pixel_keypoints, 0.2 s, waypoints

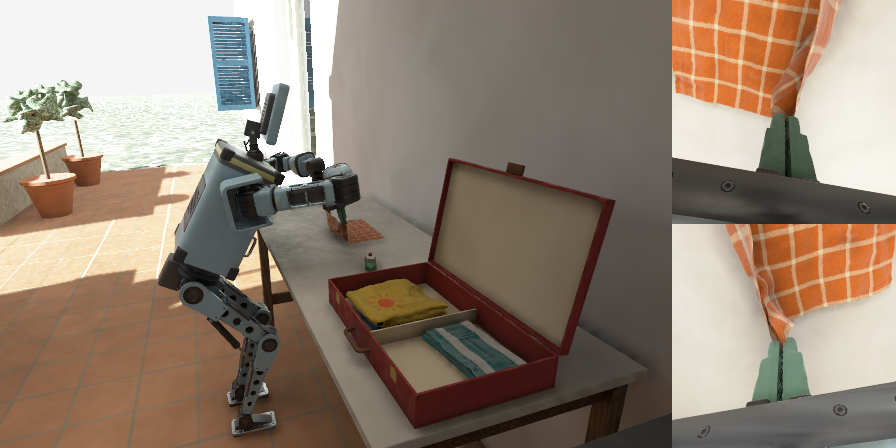R 32 -11 1858, 22 91 36, 92 -32 24, 2. L -51 -84 2084, 22 91 36, -92 31 -23, 2. Base. Camera 1480, -3 -95 -31

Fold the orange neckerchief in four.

R504450502509490502512489501 L487433502491469503493468501 B500500500
